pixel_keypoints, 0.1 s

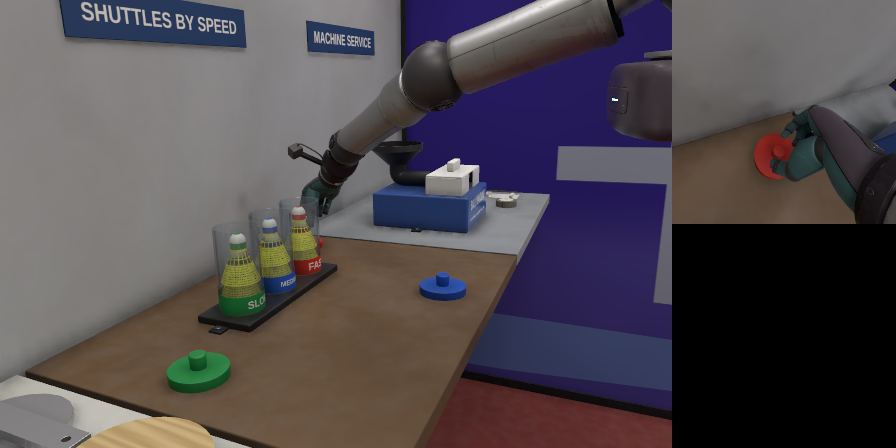R -74 5 1274, -26 95 16, -27 -23 93, 22, tips 15 21 124, 15 73 125, 6 43 74, -10 40 66, -22 39 59. Base. Camera 1172, -4 -97 -25

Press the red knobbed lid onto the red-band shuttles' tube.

R481440504470516507467511502t500505500i499495500m500500500r500500500l500500500 B500500500
